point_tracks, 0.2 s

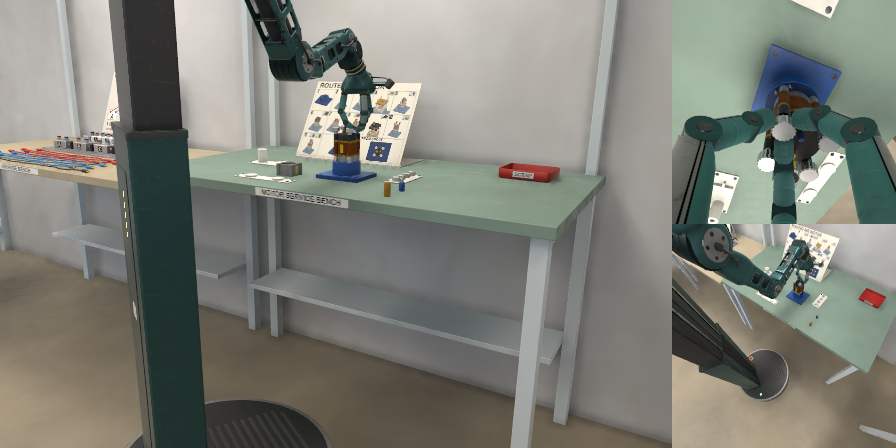R 64 -286 1668, 0 96 26, -66 20 -72, 18, tips 0 -18 151, 15 8 152, -15 9 152. Base. Camera 1166, 0 -96 -26
0: (357.2, 82.6, 1.637)
1: (361.0, 124.4, 1.682)
2: (352.7, 125.4, 1.655)
3: (0.000, -0.018, 0.151)
4: (0.015, 0.008, 0.152)
5: (-0.015, 0.009, 0.152)
base: (0.000, 0.000, 0.000)

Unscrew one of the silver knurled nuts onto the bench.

0: (357.5, 82.6, 1.636)
1: (362.6, 124.7, 1.677)
2: (350.9, 125.2, 1.659)
3: (0.000, -0.019, 0.151)
4: (0.015, 0.009, 0.151)
5: (-0.015, 0.008, 0.151)
base: (0.000, 0.000, -0.001)
